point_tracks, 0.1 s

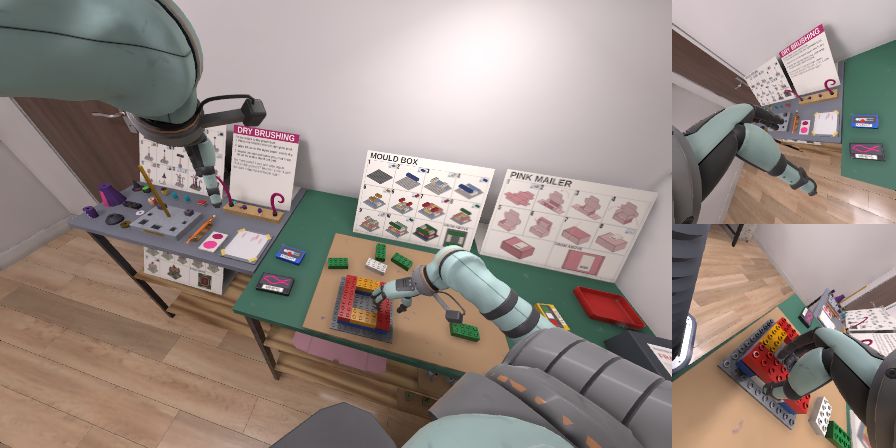R 133 208 559, -5 74 67, -98 -17 11, 39, tips 12 14 105, 17 65 106, 3 65 106. L -197 -62 351, -5 74 67, 52 60 -61, 81, tips 13 10 103, 18 -89 104, 3 -90 105. Base. Camera 597, 5 -74 -67
0: (400.1, 279.2, 0.478)
1: (400.1, 309.0, 0.556)
2: (376.3, 304.2, 0.562)
3: (0.012, 0.014, 0.105)
4: (0.017, 0.065, 0.106)
5: (0.003, 0.065, 0.106)
10: (177.2, 97.7, 0.270)
11: (215.3, 200.3, 0.320)
12: (204.2, 168.8, 0.381)
13: (0.013, 0.010, 0.103)
14: (0.018, -0.089, 0.104)
15: (0.003, -0.090, 0.105)
base: (0.000, 0.000, 0.000)

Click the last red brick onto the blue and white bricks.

0: (408.6, 285.4, 0.467)
1: (407.9, 315.1, 0.544)
2: (382.5, 309.9, 0.551)
3: (0.012, 0.012, 0.105)
4: (0.017, 0.067, 0.106)
5: (0.003, 0.067, 0.105)
10: (177.0, 97.6, 0.269)
11: (215.3, 200.6, 0.319)
12: (204.1, 168.9, 0.380)
